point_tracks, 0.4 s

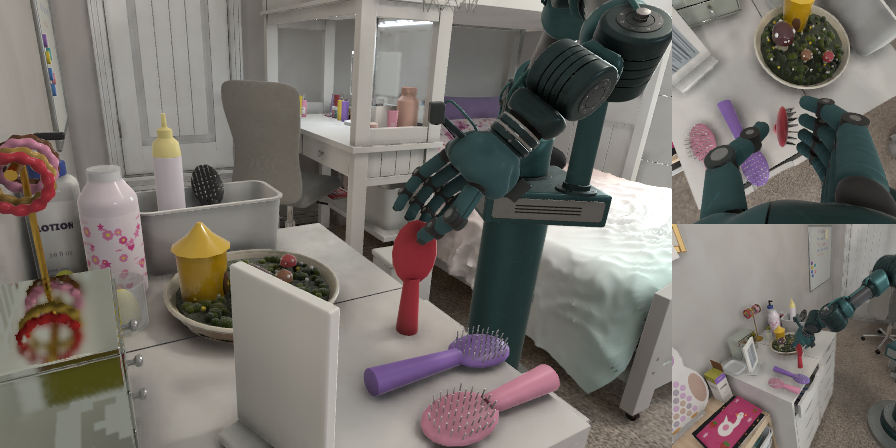R 122 -1 626, -64 69 33, -1 -44 90, 35, tips 0 -28 144, 35 26 147, 12 25 147, -12 25 147, -35 24 147. Camera 384, 3 -94 -35
0: (489.1, 157.8, 0.586)
1: (427.1, 231.1, 0.601)
2: (419.8, 213.6, 0.651)
3: (0.000, -0.028, 0.144)
4: (0.035, 0.026, 0.147)
5: (0.012, 0.025, 0.147)
6: (-0.012, 0.025, 0.147)
7: (-0.035, 0.024, 0.147)

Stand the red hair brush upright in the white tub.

0: (484.1, 168.7, 0.591)
1: (422.0, 239.0, 0.612)
2: (416.6, 225.0, 0.650)
3: (0.000, -0.021, 0.143)
4: (0.035, 0.021, 0.146)
5: (0.012, 0.020, 0.146)
6: (-0.012, 0.020, 0.146)
7: (-0.035, 0.020, 0.147)
